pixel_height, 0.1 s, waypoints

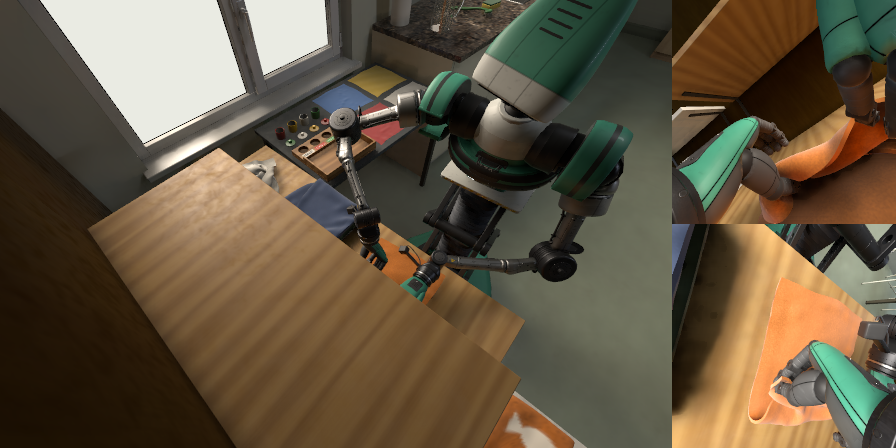R 36 911 457, -45 75 -48, 78 60 20, 0, tips 15 41 125, 21 49 125, 5 51 125, -12 47 122, -28 49 110. L 106 899 305, -52 67 -54, 45 75 49, 47, tips 15 -15 125, 21 -78 125, 4 -78 126, -12 -78 121, -27 -81 109. Base. Camera 949, -5 81 58, 100 6 0

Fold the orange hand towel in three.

R361270038500500500500t507545471i497474486m500487493r500500500l500500500 L387314052501500500501t500500500i500500500m500500500r500501501l500500500 B500500500
